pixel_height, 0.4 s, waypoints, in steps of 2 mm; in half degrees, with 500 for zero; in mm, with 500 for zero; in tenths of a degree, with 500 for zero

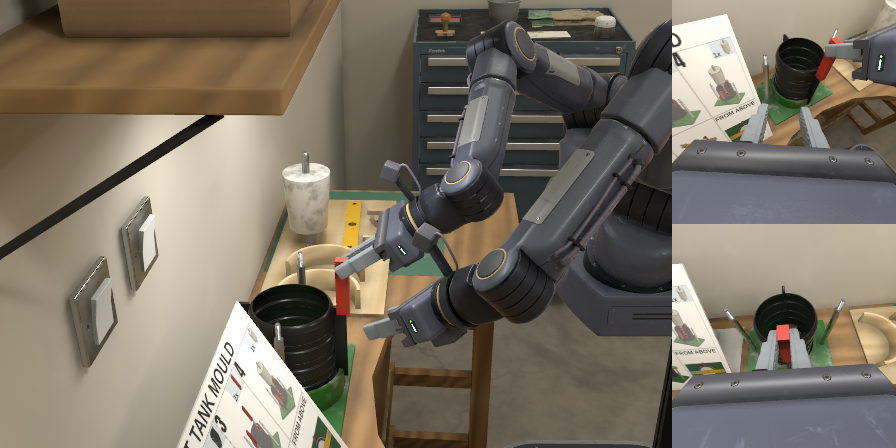R -7 623 1083, -81 58 10, 12 0 99, 14. L 44 614 917, -61 57 55, 67 0 75, 40. Base. Camera 1662, -2 45 89, 100 3 0

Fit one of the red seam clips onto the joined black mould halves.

R345285502500500501486 L385321524 B500500500
